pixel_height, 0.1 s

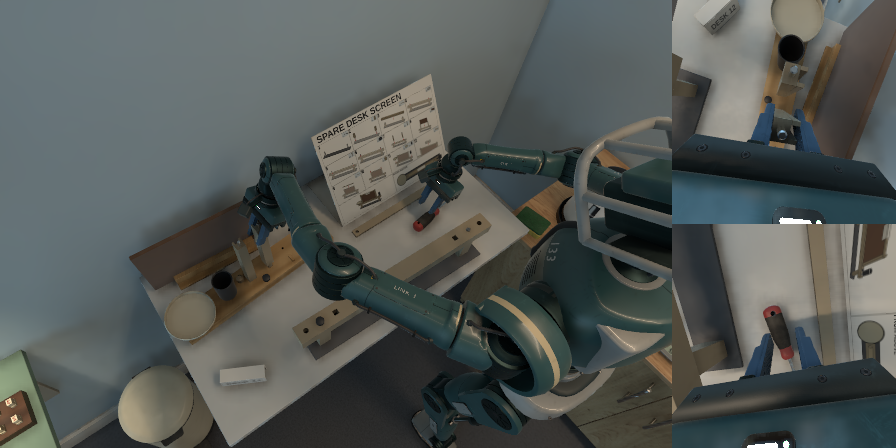R 266 1141 744, -26 95 -16, -61 -3 79, 32. L -196 1015 572, -32 91 -27, -65 0 76, 27. Base. Camera 1220, 0 86 51, 100 0 0

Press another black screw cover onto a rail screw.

R413209088490518517499 L255231225500500500475 B500500500
